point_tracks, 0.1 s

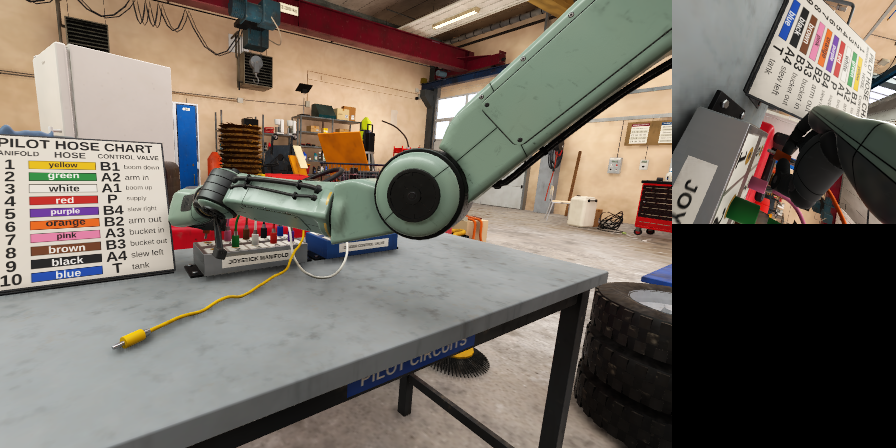R -302 3 800, 5 21 98, -99 -11 8, 1, tips 24 43 128, 24 71 131, 8 54 75, -13 52 66. Camera 1100, 4 -98 -18
0: (183.1, 211.8, 0.683)
1: (212.1, 224.6, 0.799)
2: (203.8, 223.6, 0.800)
3: (0.024, 0.043, 0.128)
4: (0.024, 0.071, 0.131)
5: (0.008, 0.054, 0.075)
6: (-0.013, 0.052, 0.066)

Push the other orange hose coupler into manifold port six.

0: (184.7, 214.8, 0.683)
1: (213.3, 227.2, 0.800)
2: (205.2, 226.2, 0.801)
3: (0.025, 0.053, 0.123)
4: (0.026, 0.061, 0.125)
5: (0.008, 0.055, 0.075)
